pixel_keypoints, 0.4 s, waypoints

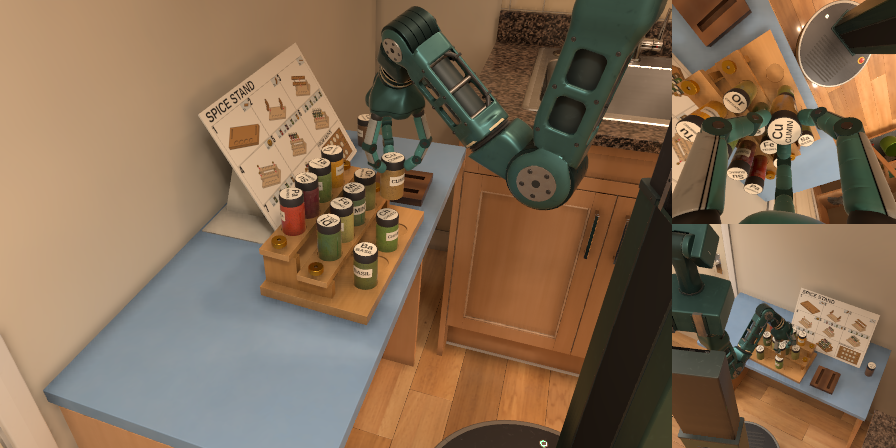R 99 -112 993, 3 82 57, 16 56 -81, 37, tips 0 -26 152, 23 13 153, -23 13 152. Base. Camera 680, -3 -82 -57

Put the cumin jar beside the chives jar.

R561324557556407548562424561t500510496i487492494m514492494 B500500500
